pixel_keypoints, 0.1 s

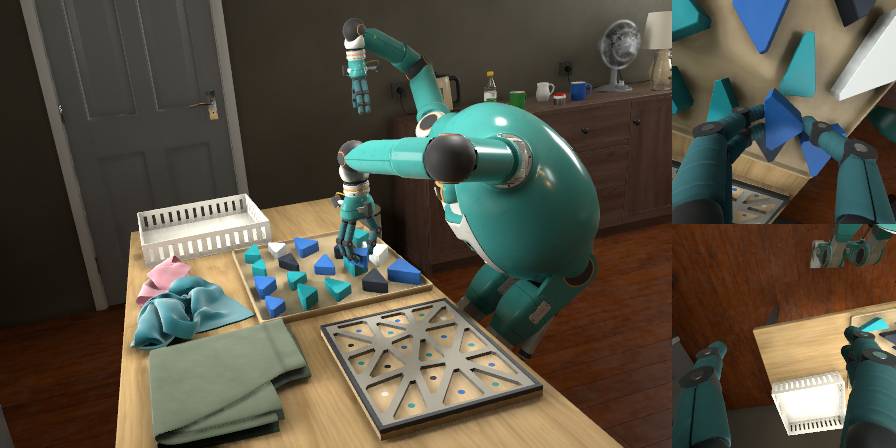R 77 -381 1893, 9 94 33, 16 31 -94, 126, tips 0 -75 146, 12 74 147, -12 74 147. L 60 67 1396, 8 94 33, 76 -28 59, 35, tips 0 27 145, 12 -26 147, -12 -26 147. Base. Camera 1361, -9 -94 -33

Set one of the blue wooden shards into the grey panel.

R520267500518319500527327500i500500500m500500500 L528479459538549457526558461t500491498i500507499m500506498 B500500500
